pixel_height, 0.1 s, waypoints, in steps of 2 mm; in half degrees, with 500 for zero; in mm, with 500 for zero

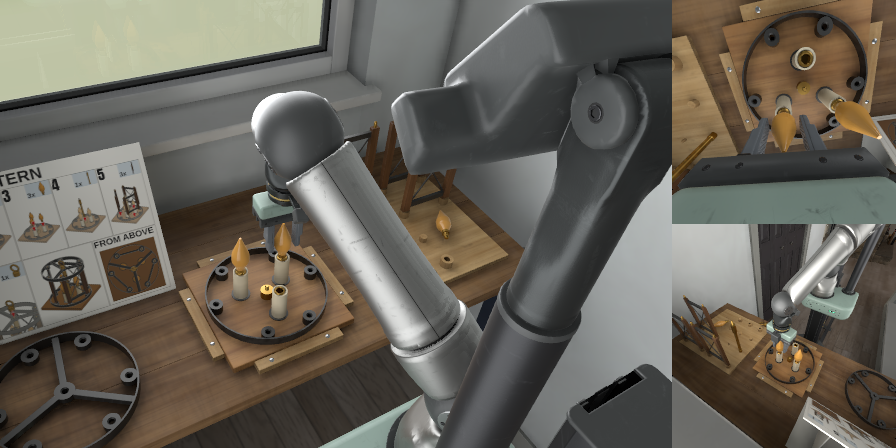R -25 834 860, 0 100 0, -90 0 -44, 43. Camera 1719, 6 67 74, 100 -10 0

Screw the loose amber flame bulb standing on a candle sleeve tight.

R282241443500443500500
